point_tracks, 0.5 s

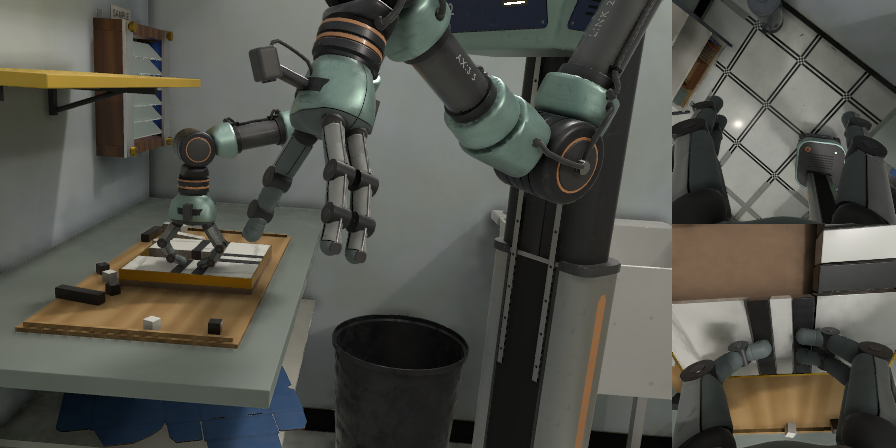R -282 84 1210, -6 97 23, 100 7 -3, 24, tips 0 -21 130, 12 20 131, -12 19 131. L -34 6 505, -28 95 -11, -55 -6 83, 126, tips 0 75 145, 12 -74 147, -12 -74 147. Base. Camera 410, 6 -97 -22
0: (192.2, 205.9, 1.183)
1: (180.7, 264.7, 1.211)
2: (202.7, 266.3, 1.210)
3: (0.000, -0.021, 0.130)
4: (0.012, 0.020, 0.131)
5: (-0.012, 0.019, 0.131)
10: (334.2, 95.1, 0.519)
11: (254.3, 225.1, 0.566)
12: (344.2, 238.3, 0.445)
13: (0.000, 0.075, 0.145)
14: (0.012, -0.074, 0.147)
15: (-0.012, -0.074, 0.147)
base: (0.000, 0.000, 0.000)

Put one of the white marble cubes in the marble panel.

0: (184.4, 202.4, 1.129)
1: (172.7, 263.9, 1.158)
2: (195.4, 266.0, 1.153)
4: (0.012, 0.019, 0.130)
5: (-0.012, 0.020, 0.130)
10: (334.3, 95.0, 0.519)
11: (254.4, 225.0, 0.566)
12: (344.4, 238.1, 0.445)
